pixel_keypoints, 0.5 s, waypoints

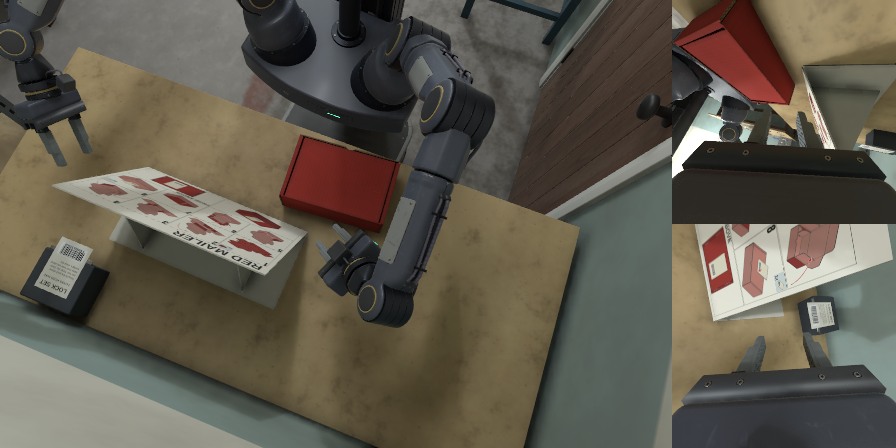R -541 -144 950, 16 85 51, -40 52 -75, 54. L -11 29 907, -39 -43 81, -70 72 4, 36. Base. Camera 1049, 1 -26 -97

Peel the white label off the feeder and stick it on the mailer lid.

R203386540239462517211478505 L541496483514483502541472509 B500500500
